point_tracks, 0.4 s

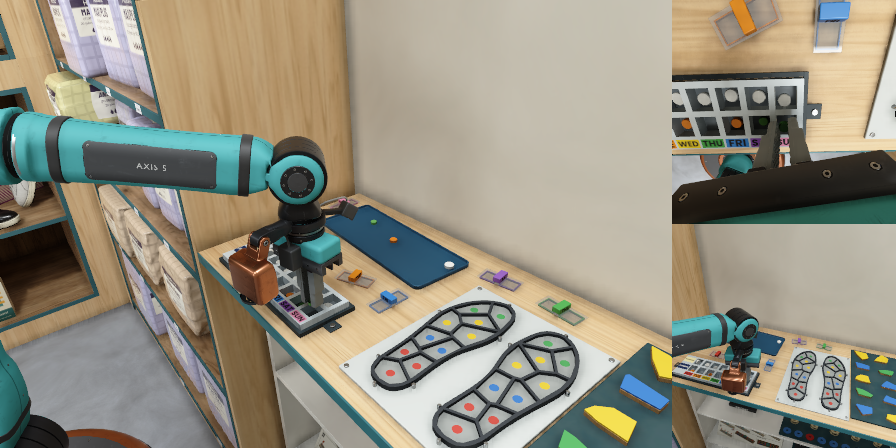R -40 120 823, 7 88 46, 73 27 -62, 12. Camera 523, -7 -89 -46
0: (303.5, 232.1, 0.767)
1: (304.1, 292.0, 0.833)
2: (317.8, 299.0, 0.812)

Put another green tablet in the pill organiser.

0: (303.2, 239.5, 0.768)
1: (306.3, 300.3, 0.829)
2: (314.7, 304.7, 0.817)
